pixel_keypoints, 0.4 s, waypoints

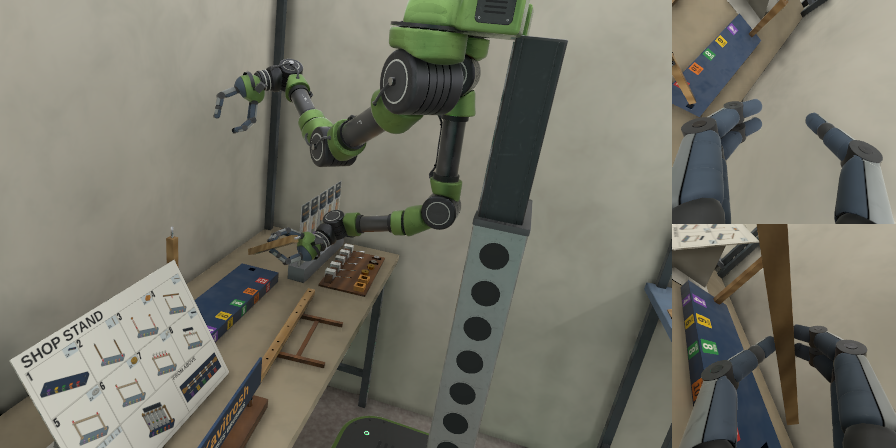R -182 64 1499, -84 -4 -54, -6 -99 16, 14, tips 0 -15 144, 12 16 146, -12 16 146. L -304 -290 1435, -52 83 -18, -72 -55 -42, 48, tips 0 33 146, 12 -32 146, -12 -32 147. Base. Camera 794, 10 -93 -36

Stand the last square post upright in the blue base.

R469525501430516523430508527t500519492i500483493m500483493 L415296500381333499402357501t500500500i500500500m500500500 B500500500
